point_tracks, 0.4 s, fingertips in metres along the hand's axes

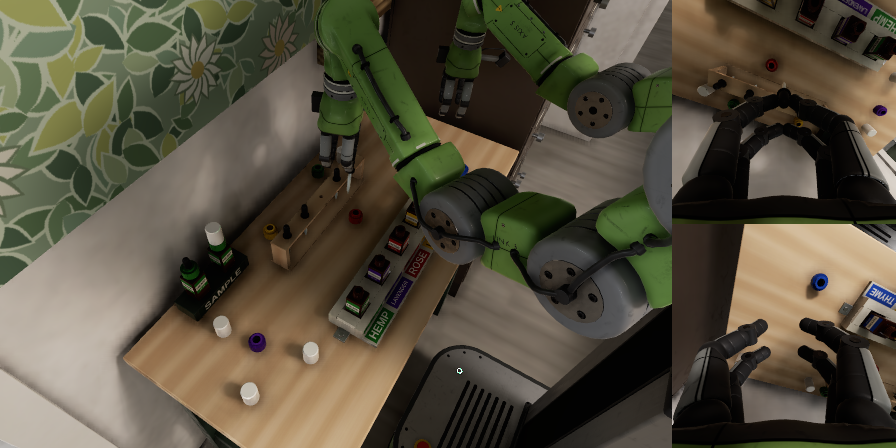R 259 -268 1020, -2 63 78, -15 77 -62, 35, tips 18 -25 147, 18 25 147, -18 25 146, -18 -25 147. L 7 -115 816, -3 62 79, -20 77 -61, 7, tips 19 11 146, 18 -12 146, -18 -7 144, -18 5 144. Base. Camera 763, 2 -62 -78
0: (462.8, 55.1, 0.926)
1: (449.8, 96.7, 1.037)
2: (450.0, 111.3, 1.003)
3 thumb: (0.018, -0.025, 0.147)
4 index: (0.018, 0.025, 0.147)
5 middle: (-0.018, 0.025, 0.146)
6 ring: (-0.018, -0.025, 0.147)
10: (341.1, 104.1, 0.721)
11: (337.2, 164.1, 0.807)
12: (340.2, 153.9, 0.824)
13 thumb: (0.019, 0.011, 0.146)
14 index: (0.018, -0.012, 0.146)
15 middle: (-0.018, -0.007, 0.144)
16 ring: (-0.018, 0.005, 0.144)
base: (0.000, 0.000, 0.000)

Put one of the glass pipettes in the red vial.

0: (463.4, 55.1, 0.925)
1: (450.2, 96.7, 1.035)
2: (450.4, 111.3, 1.002)
5 middle: (-0.018, 0.025, 0.147)
10: (396.5, 134.6, 0.702)
11: (387.3, 191.7, 0.790)
12: (388.7, 183.6, 0.802)
13 thumb: (0.019, 0.001, 0.142)
14 index: (0.018, 0.003, 0.140)
15 middle: (-0.018, 0.000, 0.141)
16 ring: (-0.018, -0.002, 0.141)
